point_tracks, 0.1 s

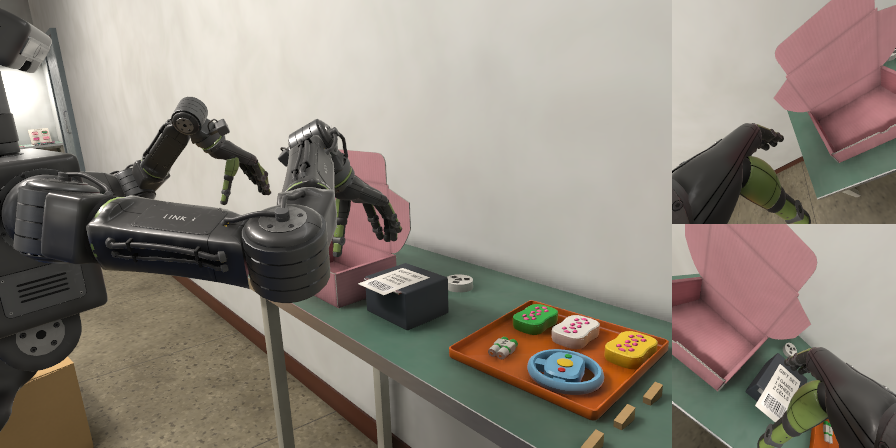R 47 34 933, 8 96 26, 74 -23 63, 96, tips 15 -12 123, 21 106 124, 4 106 125, -13 107 122, -28 104 102. L -215 -69 1195, 8 96 26, -74 23 -63, 96, tips 15 12 123, 21 -106 124, 4 -106 125, -13 -107 122, -28 -104 102. Base. Camera 435, -8 -96 -26
0: (355.5, 177.5, 0.902)
1: (337.0, 249.3, 0.897)
2: (381.3, 233.4, 0.970)
3: (0.015, -0.012, 0.123)
4: (0.021, 0.106, 0.124)
5: (0.004, 0.106, 0.125)
6: (-0.013, 0.107, 0.122)
7: (-0.028, 0.104, 0.102)
10: (238.5, 143.4, 1.164)
11: (223.6, 198.8, 1.159)
12: (265.2, 189.3, 1.232)
13: (0.015, 0.012, 0.123)
14: (0.021, -0.106, 0.124)
15: (0.004, -0.106, 0.125)
16: (-0.013, -0.107, 0.122)
17: (-0.028, -0.104, 0.102)
base: (0.000, 0.000, 0.000)

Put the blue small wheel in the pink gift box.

0: (359.8, 179.4, 0.903)
1: (340.7, 251.0, 0.897)
2: (384.8, 235.3, 0.970)
10: (241.8, 144.2, 1.164)
11: (226.6, 199.4, 1.159)
12: (268.0, 190.2, 1.232)
base: (0.015, -0.014, -0.013)
